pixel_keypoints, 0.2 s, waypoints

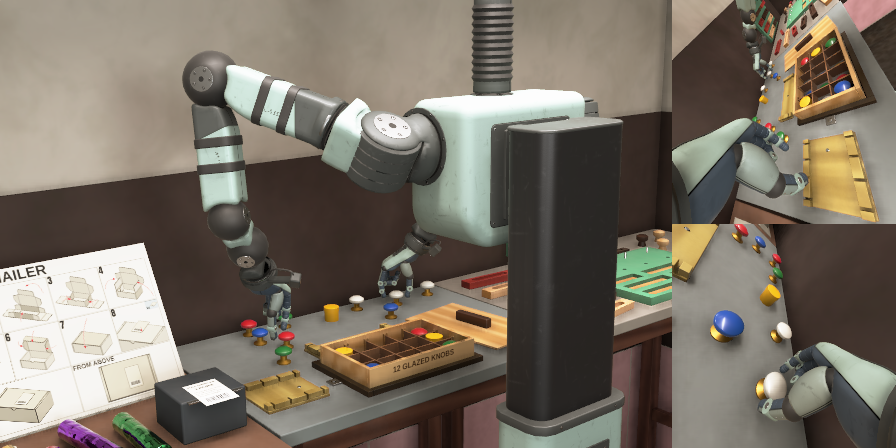R 143 166 2136, 4 98 22, -100 2 9, 28, tips 13 12 105, 13 68 106, 5 37 62, -8 34 55. L -103 190 1604, 2 98 21, -30 21 -93, 23, tips 12 -15 104, 12 -64 105, 5 -36 62, -8 -34 55. Base. Camera 1451, -3 -97 -22

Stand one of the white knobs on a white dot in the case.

R558529500567601500550601500t500505500i500495500m500500499r500500499 L440559500437662498447648501t500500500i500500500m500500500r500500500 B500500500
